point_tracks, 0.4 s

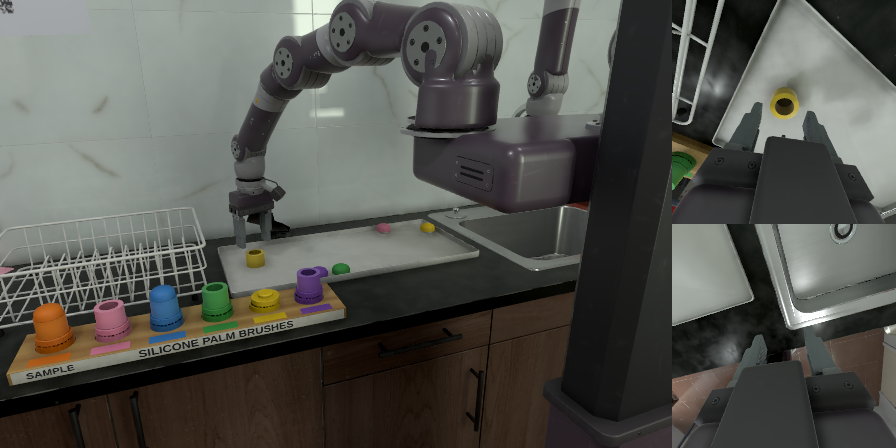R 447 -97 1063, -1 90 43, 97 -9 22, 55. L -200 36 1108, -1 94 35, 74 -23 64, 60. Base. Camera 451, -2 -95 -31
0: (536.9, 130.6, 1.011)
1: (512.2, 182.8, 1.054)
2: (540.6, 180.4, 1.071)
10: (250.1, 190.4, 1.066)
11: (266.3, 233.8, 1.134)
12: (238.3, 242.0, 1.083)
base: (0.000, 0.000, 0.000)

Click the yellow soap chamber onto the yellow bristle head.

0: (536.9, 130.7, 1.012)
1: (512.3, 182.9, 1.055)
2: (540.6, 180.5, 1.071)
10: (250.3, 192.6, 1.068)
11: (266.4, 235.8, 1.136)
12: (238.6, 244.0, 1.085)
